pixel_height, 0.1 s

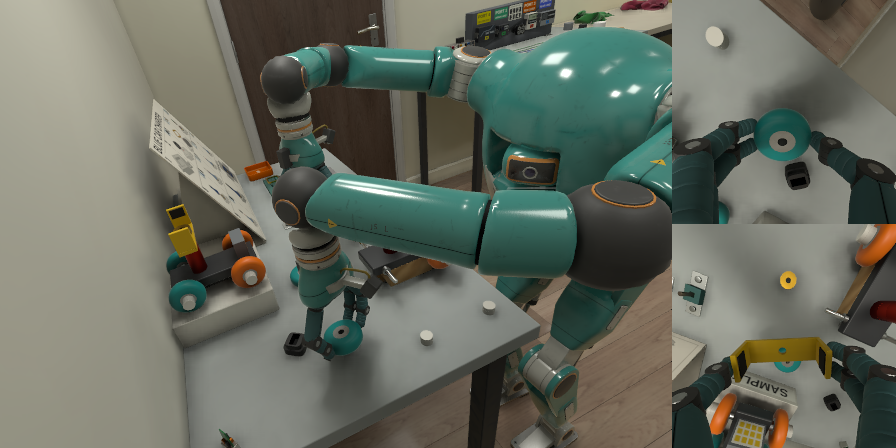R -103 353 616, 0 100 0, 75 0 -66, 91, tips 0 -57 145, 12 52 147, -12 52 147. L -64 439 376, 4 100 -2, -56 0 -83, 52, tips 0 34 145, 12 -35 147, -12 -35 146. Base. Camera 489, -9 54 84, 99 16 0

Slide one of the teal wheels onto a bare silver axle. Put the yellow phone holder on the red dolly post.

R326197165500516500485t500506501i500496500m500496500 L343329056495484493485t500482496i500516497m500515497 B500500500
